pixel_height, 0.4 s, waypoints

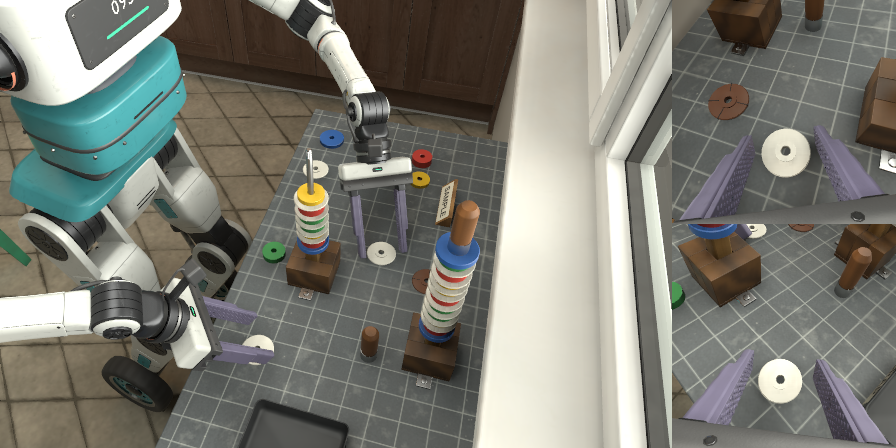R -129 822 455, 58 77 27, 43 0 -90, 68. L 90 847 657, 11 77 -63, -98 0 -18, 67. Base. Camera 870, 0 76 65, 100 0 0

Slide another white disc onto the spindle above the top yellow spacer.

L381248018500500500460 B500500500
